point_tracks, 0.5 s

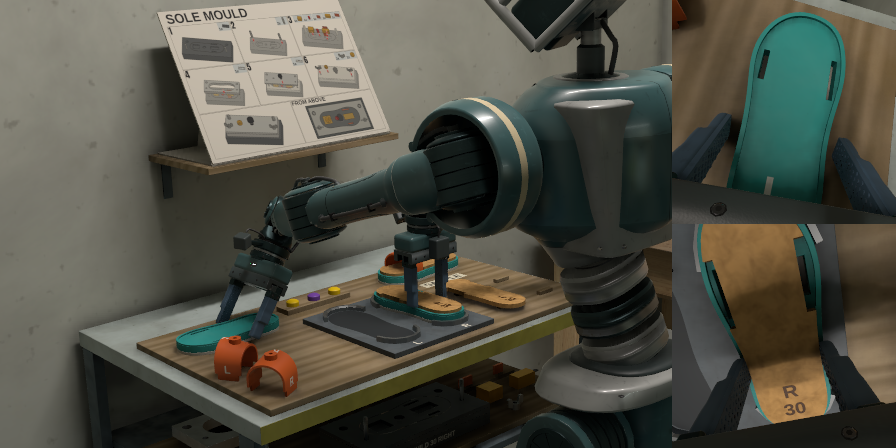R 162 128 1928, 5 97 24, 77 -19 61, 60. L -169 177 1887, -38 91 -14, -66 -16 74, 88. Base. Camera 661, -4 -97 -25
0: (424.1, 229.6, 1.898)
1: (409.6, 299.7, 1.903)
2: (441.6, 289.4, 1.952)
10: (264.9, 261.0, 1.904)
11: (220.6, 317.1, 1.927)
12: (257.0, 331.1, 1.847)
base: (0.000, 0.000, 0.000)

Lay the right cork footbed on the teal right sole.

0: (424.0, 229.8, 1.898)
1: (406.2, 300.9, 1.898)
2: (444.6, 288.6, 1.957)
10: (264.9, 260.5, 1.904)
11: (224.6, 318.2, 1.918)
12: (252.6, 328.9, 1.856)
